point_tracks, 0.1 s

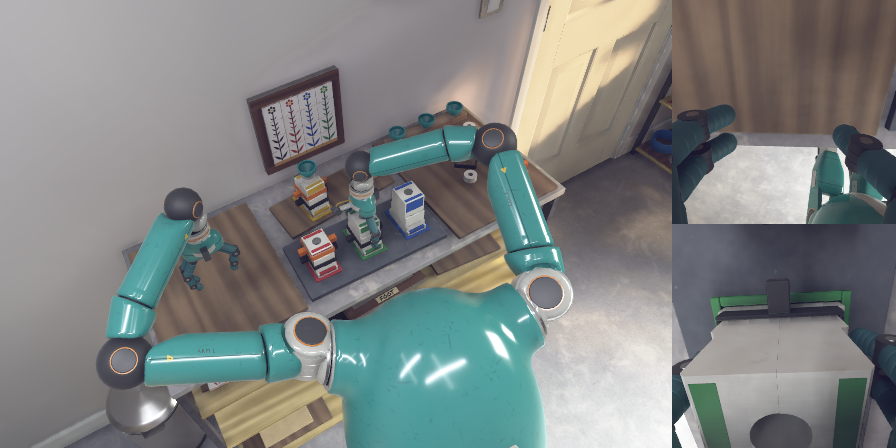R 75 14 1350, 8 63 77, -46 -66 59, 94, tips 0 -56 145, 12 55 147, -12 55 147. L -277 114 1153, 8 63 77, 88 -40 24, 70, tips 0 45 145, 12 -43 147, -12 -43 147. Base. Camera 1117, -8 -64 -77
0: (361.3, 198.2, 1.258)
1: (373.8, 242.8, 1.316)
2: (352.9, 214.3, 1.384)
3: (0.000, -0.056, 0.145)
4: (0.012, 0.055, 0.147)
5: (-0.012, 0.055, 0.147)
10: (199.3, 240.8, 1.061)
11: (232.7, 264.3, 1.164)
12: (195.5, 281.0, 1.142)
13: (0.000, 0.045, 0.145)
14: (0.012, -0.043, 0.147)
15: (-0.012, -0.043, 0.147)
base: (0.000, 0.000, 0.000)

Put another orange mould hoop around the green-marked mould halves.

0: (361.2, 197.2, 1.255)
1: (373.8, 242.0, 1.313)
2: (352.8, 213.4, 1.381)
10: (199.3, 240.8, 1.060)
11: (232.7, 264.3, 1.164)
12: (195.4, 281.1, 1.142)
13: (0.000, 0.046, 0.145)
